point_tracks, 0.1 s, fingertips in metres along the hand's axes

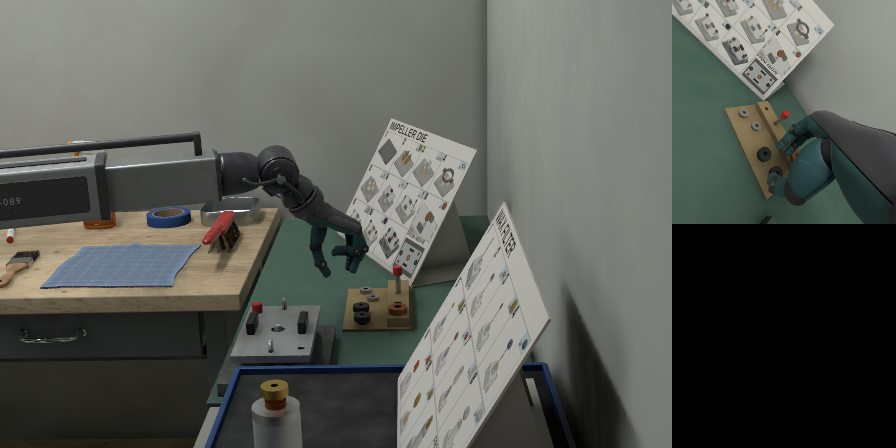R 6 79 1755, 6 96 26, 90 -16 40, 33, tips 15 23 122, 24 72 123, 7 71 122, -8 32 78, -18 32 70. Base. Camera 1573, -4 -96 -28
0: (334.4, 202.4, 1.724)
1: (324.7, 269.1, 1.745)
2: (351.3, 263.8, 1.766)
3 thumb: (0.015, 0.023, 0.122)
4 index: (0.024, 0.072, 0.123)
5 middle: (0.007, 0.071, 0.122)
6 ring: (-0.008, 0.032, 0.078)
7 little: (-0.018, 0.032, 0.070)
base: (0.000, 0.000, 0.000)

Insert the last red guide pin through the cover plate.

0: (357.5, 197.9, 1.750)
1: (347.2, 263.2, 1.775)
2: (374.7, 258.9, 1.790)
6 ring: (-0.009, 0.031, 0.078)
7 little: (-0.018, 0.032, 0.071)
